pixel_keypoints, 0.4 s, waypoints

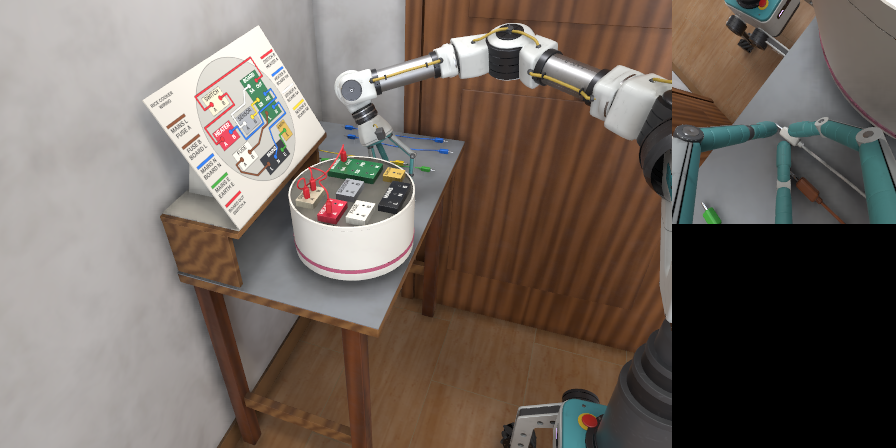R 176 -88 1362, 48 83 27, -81 31 49, 13, tips 0 -15 197, 10 6 197, -11 6 197. Base. Camera 1553, -7 -79 -61

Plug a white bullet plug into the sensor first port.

R548396510573454511565459508t500500501i498499502m502500501 B500500500
